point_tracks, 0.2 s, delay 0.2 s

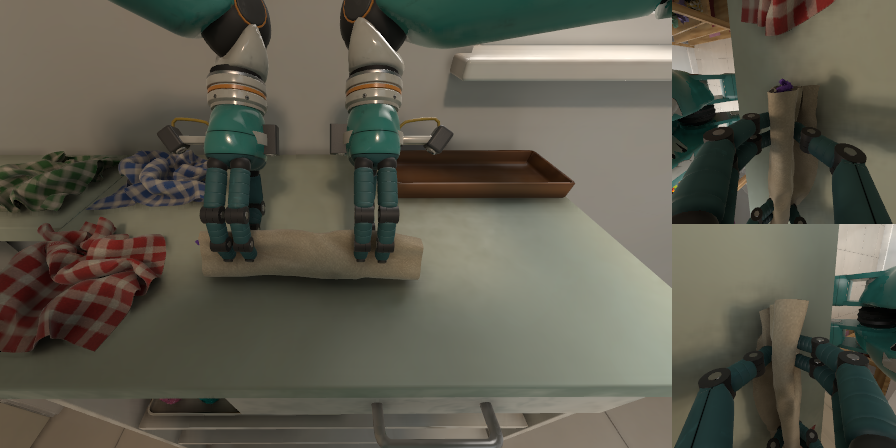R 39 24 291, -1 99 14, -1 14 -99, 19, tips 0 -18 145, 12 18 146, -12 17 146. L -106 24 291, -1 99 13, 1 -13 99, 11, tips 0 14 144, 12 -15 146, -12 -13 146. Base. Head 0 42. Camera 1050, 0 -74 -67
0: (371.3, 135.7, 0.274)
1: (366.8, 240.0, 0.311)
2: (370.7, 247.5, 0.272)
3: (0.000, -0.018, 0.145)
4: (0.012, 0.018, 0.146)
5: (-0.012, 0.017, 0.146)
10: (238.7, 136.4, 0.275)
11: (247.6, 241.3, 0.306)
12: (237.7, 247.0, 0.276)
13: (0.000, 0.014, 0.144)
14: (0.012, -0.015, 0.146)
15: (-0.012, -0.013, 0.146)
base: (0.000, 0.000, 0.000)
head: (-0.002, 0.733)

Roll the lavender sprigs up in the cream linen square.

0: (370.7, 150.1, 0.278)
1: (368.1, 256.1, 0.296)
2: (370.6, 259.9, 0.273)
3: (0.000, -0.014, 0.144)
4: (0.012, 0.014, 0.145)
5: (-0.012, 0.015, 0.146)
10: (240.8, 150.5, 0.280)
11: (244.0, 256.3, 0.295)
12: (237.2, 259.5, 0.275)
13: (0.000, 0.011, 0.143)
14: (0.012, -0.013, 0.145)
15: (-0.012, -0.012, 0.145)
